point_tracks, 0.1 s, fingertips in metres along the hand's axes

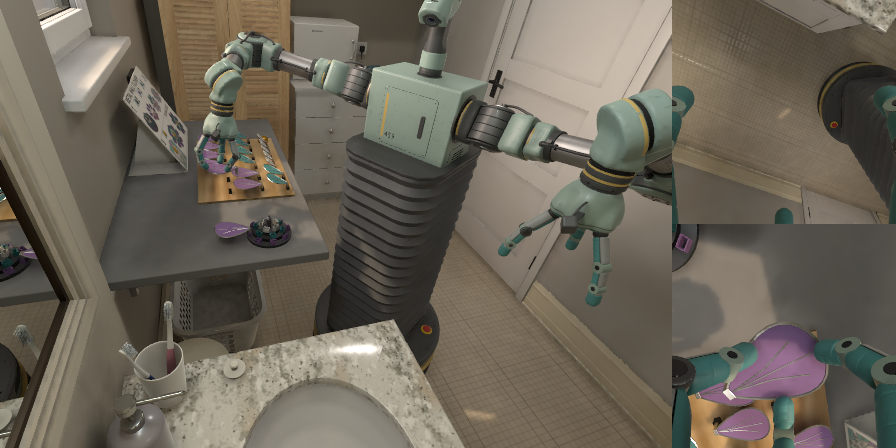R -345 -175 1049, -23 84 49, -90 -38 23, 52, tips 0 -32 146, 31 17 146, -31 17 146. L 372 64 607, -9 81 58, -95 -24 19, 142, tips 0 82 147, 71 -41 147, -71 -41 147. Base. Camera 645, 9 -81 -58
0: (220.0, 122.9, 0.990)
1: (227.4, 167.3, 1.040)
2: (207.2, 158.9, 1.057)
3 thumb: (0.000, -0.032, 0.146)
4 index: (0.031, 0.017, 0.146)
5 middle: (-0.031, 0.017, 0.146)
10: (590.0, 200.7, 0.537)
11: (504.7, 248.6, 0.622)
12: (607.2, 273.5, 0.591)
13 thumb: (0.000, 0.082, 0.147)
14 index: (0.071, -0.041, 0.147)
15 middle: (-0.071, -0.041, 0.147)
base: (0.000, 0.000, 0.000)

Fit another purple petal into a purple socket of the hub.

0: (228.9, 135.0, 0.929)
1: (235.8, 180.3, 0.982)
2: (216.3, 174.9, 0.987)
3 thumb: (0.000, -0.024, 0.143)
4 index: (0.016, 0.010, 0.142)
5 middle: (-0.016, 0.009, 0.142)
10: (590.3, 200.6, 0.537)
11: (504.9, 248.4, 0.622)
12: (607.2, 273.4, 0.591)
